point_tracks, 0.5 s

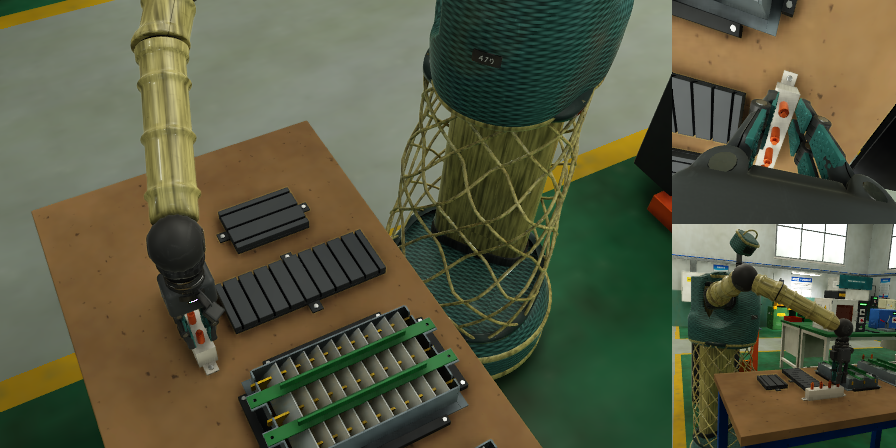R -239 180 1273, 0 66 75, -89 34 -30, 25. Base. Camera 1166, 0 -65 -76
0: (186.3, 286.1, 1.182)
1: (209.0, 322.2, 1.279)
2: (184.1, 332.1, 1.266)
base: (0.000, 0.000, 0.000)

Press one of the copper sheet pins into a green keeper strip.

0: (188.2, 293.7, 1.195)
1: (210.6, 328.3, 1.293)
2: (186.0, 338.2, 1.280)
